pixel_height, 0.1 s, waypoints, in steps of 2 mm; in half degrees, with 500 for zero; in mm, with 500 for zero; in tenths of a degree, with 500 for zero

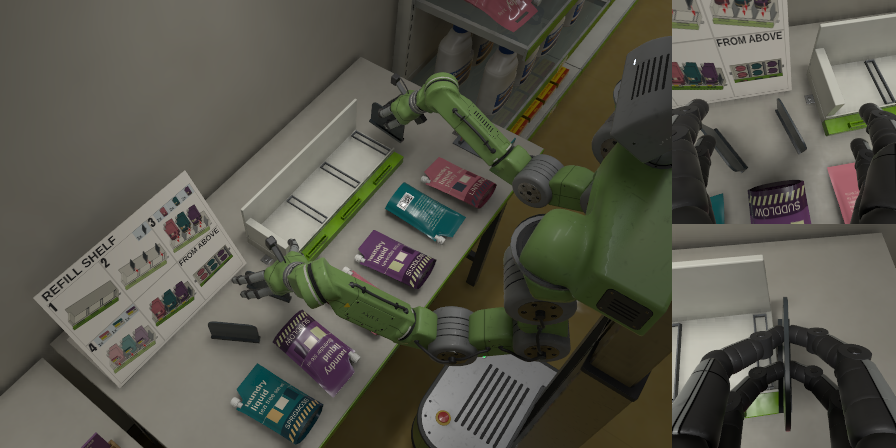R 135 1255 1211, -44 77 46, 69 -4 73, 0, tips 19 -4 145, 18 9 146, -18 8 145, -18 -5 145. L -150 1190 694, -45 71 54, 77 0 64, 126, tips 18 74 147, 18 -74 147, -18 -74 147, -18 74 147. Base. Camera 2195, 0 83 56, 100 0 0

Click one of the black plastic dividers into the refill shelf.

R373121462500489500500t500532478i500456465m500457466r500540468 L268267503500500499500i500500500m500500500r500500500 B500500500
